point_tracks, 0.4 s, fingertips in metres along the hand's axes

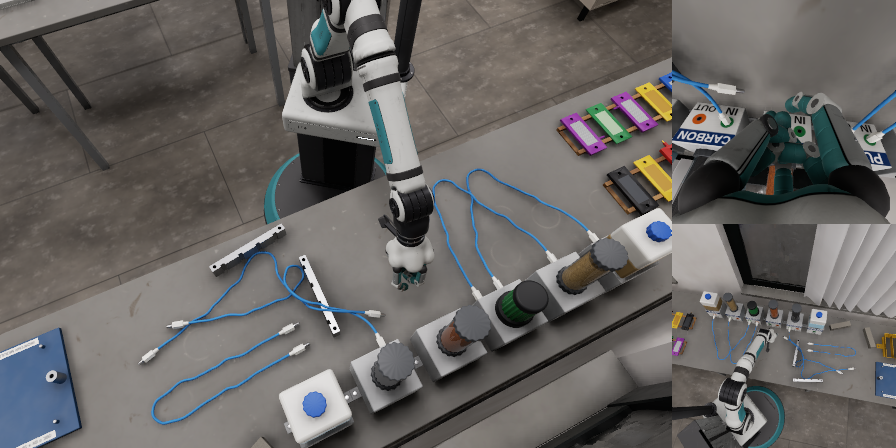R 170 133 1062, 9 70 71, 91 22 -34, 23, tips 0 25 106, 15 -5 146, -15 -19 78, 4 -8 125, -15 -5 146. Base. Camera 1097, 0 -43 -90
0: (409.0, 245.6, 0.977)
1: (398.9, 277.1, 1.070)
2: (416.6, 282.0, 1.055)
3 thumb: (0.000, 0.025, 0.106)
4 index: (0.015, -0.005, 0.146)
5 middle: (-0.015, -0.019, 0.078)
6 ring: (0.004, -0.008, 0.125)
7 little: (-0.015, -0.005, 0.146)
base: (0.000, 0.000, 0.000)

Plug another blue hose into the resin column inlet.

0: (399.3, 244.6, 0.981)
1: (385.8, 279.9, 1.065)
2: (407.2, 281.2, 1.060)
3 thumb: (0.000, 0.028, 0.100)
4 index: (0.016, -0.005, 0.146)
5 middle: (-0.013, -0.017, 0.093)
6 ring: (0.012, -0.016, 0.110)
